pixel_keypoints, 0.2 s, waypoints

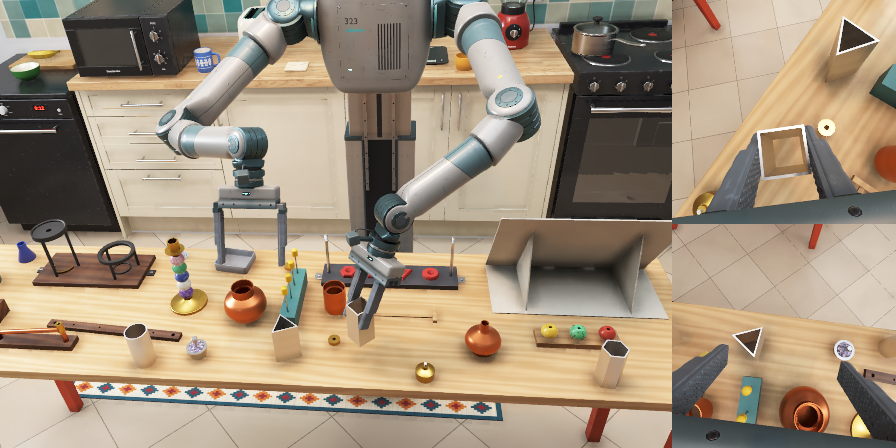R -191 79 1300, 0 98 18, -99 -2 14, 128. L 47 211 1305, -30 90 32, -58 -43 69, 45. Base. Camera 1049, -6 -82 -57

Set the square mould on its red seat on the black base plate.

R414473500447553500384549500 L537533535515596525532611535 B500500500
